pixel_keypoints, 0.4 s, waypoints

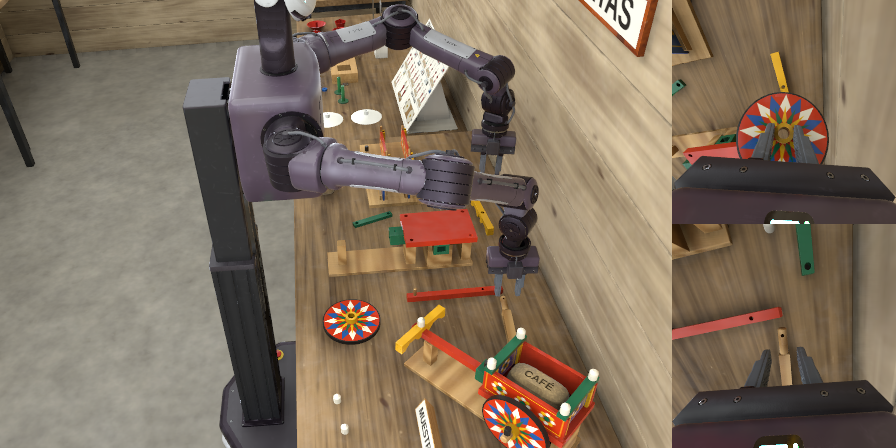R 408 157 1529, 6 78 62, 100 -2 -7, 36. L 410 -131 1719, 2 87 50, 98 9 -19, 26. Base. Camera 1153, -5 -78 -62

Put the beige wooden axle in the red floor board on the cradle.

R672560520655615519678615519 L656363500655426501647425498
